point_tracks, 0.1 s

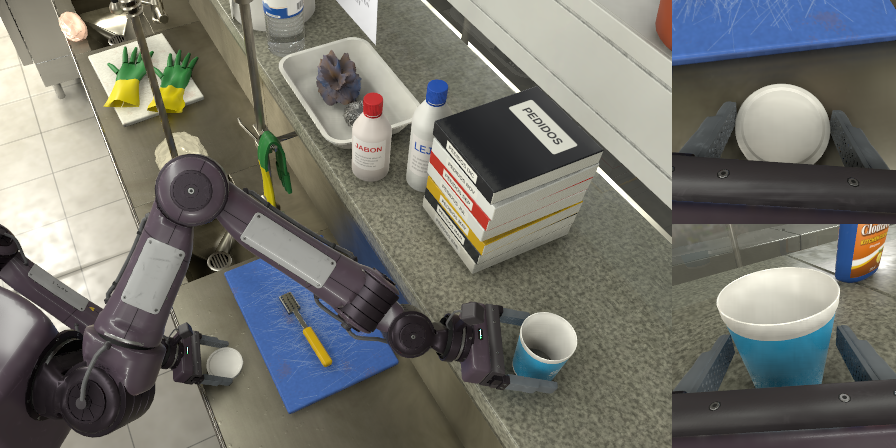R 304 192 961, 97 19 13, -7 78 -62, 93. L -259 321 1505, 78 27 57, 19 76 -62, 85. Camera 1385, -1 -63 -78
0: (463.8, 339.4, 0.946)
1: (536.1, 319.3, 0.996)
2: (546.0, 388.7, 0.925)
10: (175.5, 353.7, 1.437)
11: (224.9, 382.4, 1.473)
12: (221.1, 341.8, 1.537)

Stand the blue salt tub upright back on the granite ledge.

0: (463.8, 339.4, 0.945)
1: (536.1, 319.2, 0.996)
2: (546.0, 388.7, 0.925)
10: (175.0, 353.5, 1.437)
11: (225.0, 387.2, 1.465)
12: (220.3, 337.0, 1.545)
